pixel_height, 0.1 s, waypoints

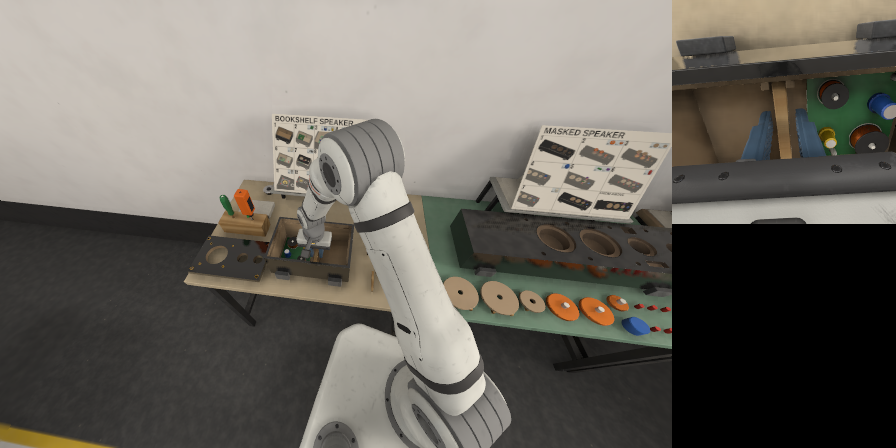R -73 725 435, 0 100 1, -99 0 13, 24. Base. Head 21 51. Camera 806, 0 78 62, 100 0 0

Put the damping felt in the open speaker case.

R315244140501499501500 B500500500
